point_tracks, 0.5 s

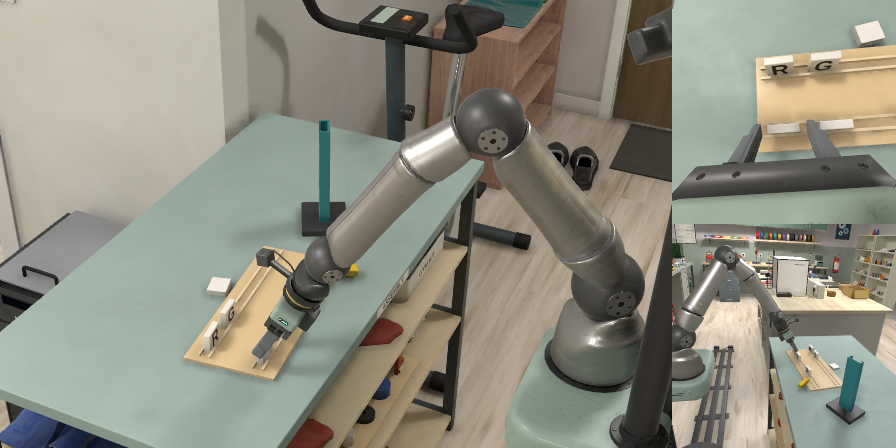R -120 201 1795, -48 64 60, 32 -51 80, 61. Base. Camera 1192, 1 -84 -54
0: (298.0, 296.6, 1.724)
1: (257.6, 351.4, 1.763)
2: (274.8, 323.8, 1.828)
base: (0.000, 0.000, 0.000)

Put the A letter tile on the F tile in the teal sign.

0: (297.7, 300.3, 1.728)
1: (257.4, 354.9, 1.767)
2: (274.6, 327.2, 1.832)
